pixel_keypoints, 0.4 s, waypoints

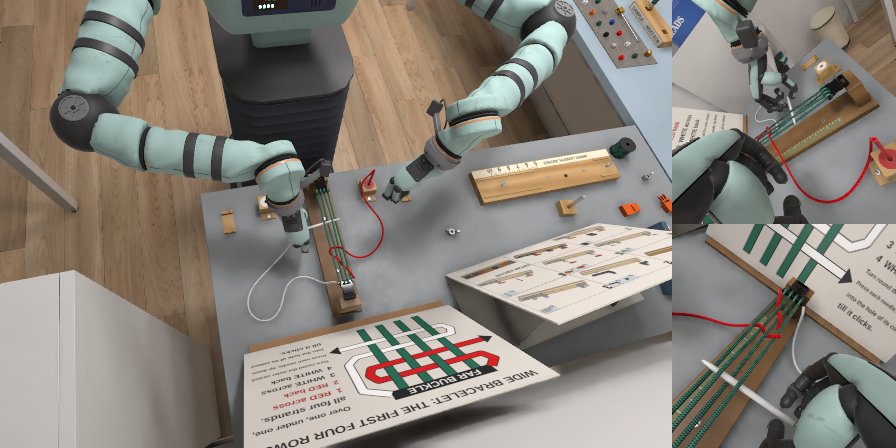R -67 14 802, 2 5 100, 13 99 -6, 6, tips 15 26 91, 15 53 92, 6 36 62. L 128 -59 771, 0 36 93, 83 -51 20, 7, tips 15 -25 90, 15 -53 91, 5 -36 62. Base. Camera 1596, 12 -39 -91

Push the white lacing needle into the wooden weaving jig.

R456498503454493502455517500t500499500i500500500m500500500 L561405501570454491553457503t500500500i500500500m500500500 B500500500
